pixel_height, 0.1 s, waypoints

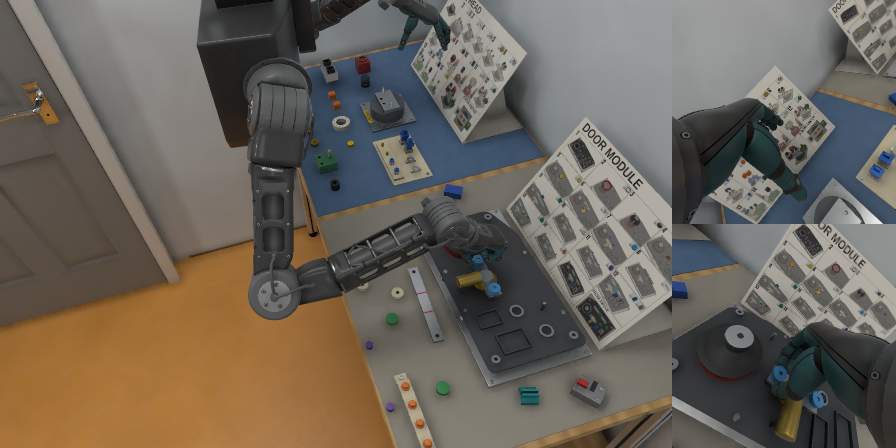R 243 1009 716, 1 100 -1, 95 0 32, 29, tips 15 25 124, 24 69 126, 6 69 125, -10 41 66. L 172 843 1312, 0 100 -1, -100 0 9, 96, tips 15 12 123, 21 -106 124, 4 -106 125, -13 -107 122. Base. Camera 1097, -6 77 64, 100 8 0

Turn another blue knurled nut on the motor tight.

R478257088501447500501t500500500i500500500m500500500r500500500 L422045254500498500500 B499500500
